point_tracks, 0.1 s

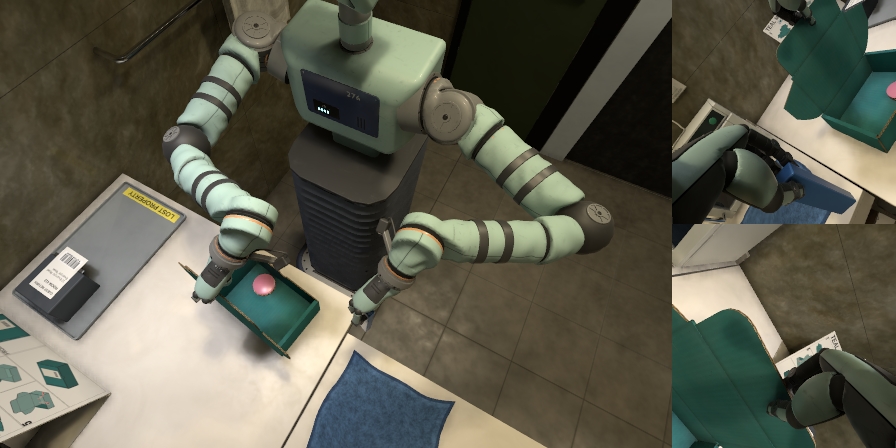R -227 124 727, -25 29 92, -62 69 -38, 0, tips 13 34 104, 18 44 105, 3 45 104. L 55 161 740, 2 50 87, 76 -58 31, 9, tips 13 -28 104, 20 -49 105, 2 -50 105. Base. Camera 1757, -2 -49 -87
0: (210.1, 279.5, 0.616)
1: (217.1, 285.4, 0.730)
2: (209.2, 293.5, 0.723)
3: (0.013, 0.034, 0.104)
4: (0.018, 0.044, 0.105)
5: (0.003, 0.045, 0.104)
10: (367.1, 285.4, 0.635)
11: (369.6, 303.0, 0.744)
12: (358.3, 312.9, 0.735)
13: (0.013, -0.028, 0.104)
14: (0.020, -0.049, 0.105)
15: (0.002, -0.050, 0.105)
base: (0.000, 0.000, 0.000)

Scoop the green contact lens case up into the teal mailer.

0: (210.0, 277.3, 0.612)
1: (217.1, 283.6, 0.727)
2: (209.1, 291.7, 0.719)
3: (0.017, 0.060, 0.091)
4: (0.016, 0.026, 0.097)
5: (0.004, 0.037, 0.101)
10: (373.3, 286.7, 0.633)
11: (372.2, 304.8, 0.741)
12: (365.7, 312.7, 0.734)
13: (0.016, -0.054, 0.093)
14: (0.016, -0.031, 0.097)
15: (0.003, -0.041, 0.101)
